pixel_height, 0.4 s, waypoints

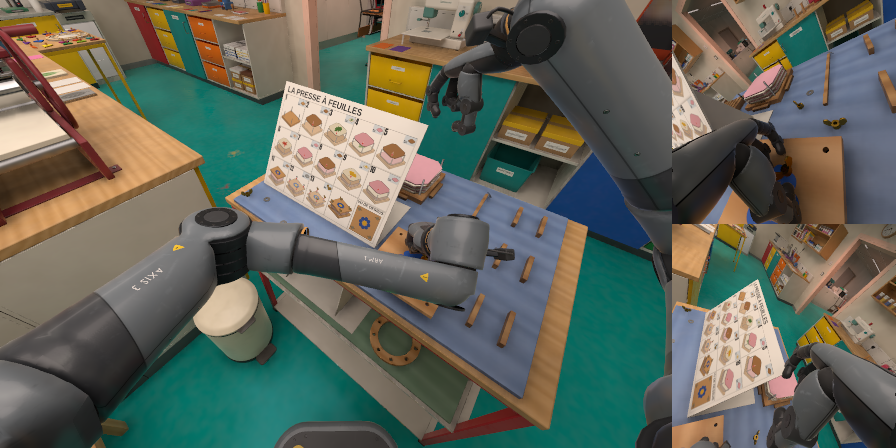R 195 205 433, 0 100 1, -18 -1 98, 25, tips 17 18 107, 27 75 109, 6 44 75, -13 40 67. L 201 484 344, 2 100 1, 0 1 -100, 24, tips 17 -19 107, 26 -74 109, 6 -44 74, -13 -40 67. Base. Head 0 47. Camera 520, 0 73 68, 100 0 0

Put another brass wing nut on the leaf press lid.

R446123314500500500499t500500500i500500500m500500500r500500499 L422251062500500501488t500490499i499509497m500500497r500500497 B501500500 E501500
